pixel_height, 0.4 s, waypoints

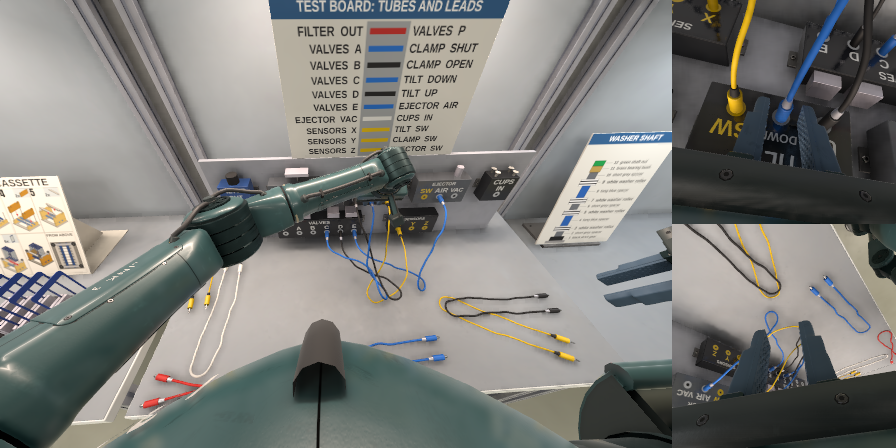R 424 309 172, -35 92 17, -43 1 -90, 28. L 100 390 480, -3 82 57, -100 1 -6, 28. Base. Head -3 45. Camera 591, 0 71 71, 100 0 0

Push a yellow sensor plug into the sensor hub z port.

R614287281 L372211225497523500500 B500500500 E499500
